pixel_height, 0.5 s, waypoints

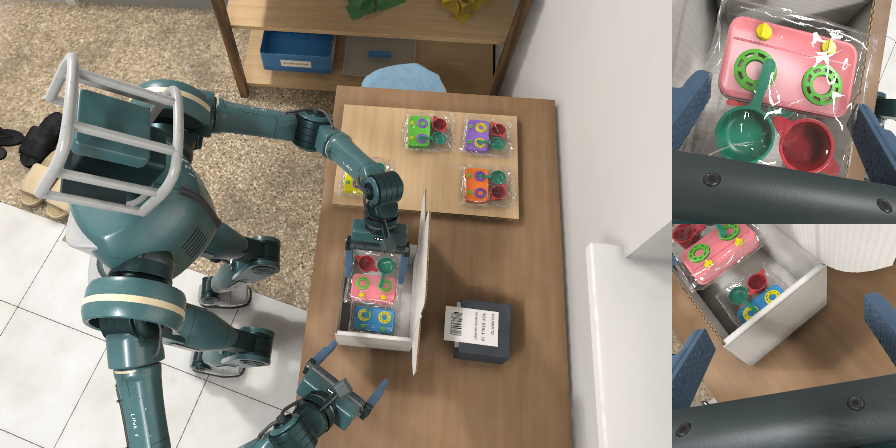R 1 1115 190, 50 58 65, 80 -1 -60, 110. L 43 1171 393, -8 83 -56, -99 -1 12, 100. Base. Camera 1319, -3 92 40, 100 3 0

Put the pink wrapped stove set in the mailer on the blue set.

R356365204500500500500 L376284145499502500490 B500500500
